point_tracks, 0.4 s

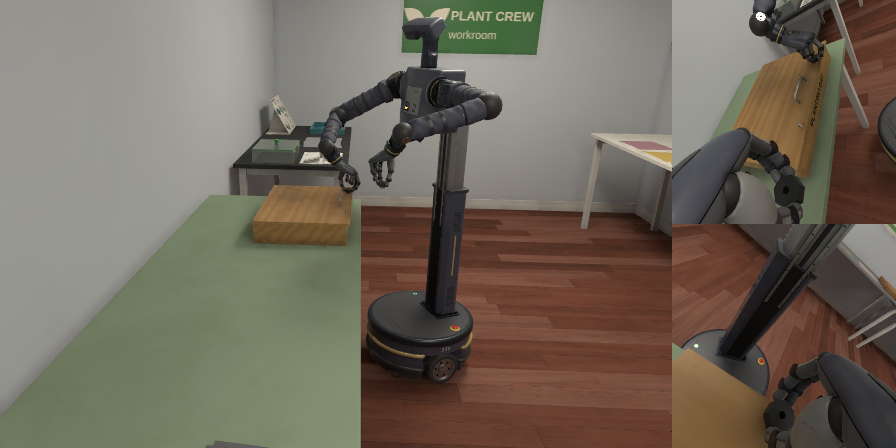R 57 -163 2474, -2 94 33, 100 4 -6, 26, tips 14 25 124, 24 65 124, 7 68 124, -10 43 55, -22 42 51. L 173 -155 1971, -2 94 33, 60 28 -75, 26, tips 14 -25 124, 23 -65 125, 7 -67 125, -10 -43 56, -22 -42 51. Base. Camera 1588, 2 -94 -33
0: (348.2, 162.1, 2.435)
1: (342.4, 187.4, 2.476)
2: (352.4, 187.8, 2.473)
3: (0.014, 0.025, 0.124)
4: (0.024, 0.065, 0.124)
5: (0.007, 0.068, 0.124)
6: (-0.010, 0.043, 0.055)
7: (-0.022, 0.042, 0.051)
10: (383.6, 148.5, 1.931)
11: (386.2, 182.1, 1.954)
12: (377.9, 179.4, 1.988)
13: (0.014, -0.025, 0.124)
14: (0.023, -0.065, 0.125)
15: (0.007, -0.067, 0.125)
16: (-0.010, -0.043, 0.056)
17: (-0.022, -0.042, 0.051)
base: (0.000, 0.000, 0.000)

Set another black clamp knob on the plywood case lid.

0: (348.2, 162.4, 2.434)
1: (344.7, 187.4, 2.481)
2: (350.7, 188.4, 2.467)
3: (0.018, 0.044, 0.119)
4: (0.022, 0.059, 0.123)
5: (0.006, 0.057, 0.120)
6: (-0.011, 0.042, 0.056)
10: (383.5, 148.5, 1.931)
11: (384.8, 181.7, 1.959)
12: (379.2, 179.9, 1.982)
13: (0.017, -0.046, 0.118)
14: (0.022, -0.057, 0.123)
15: (0.006, -0.055, 0.120)
16: (-0.010, -0.043, 0.055)
17: (-0.021, -0.041, 0.051)
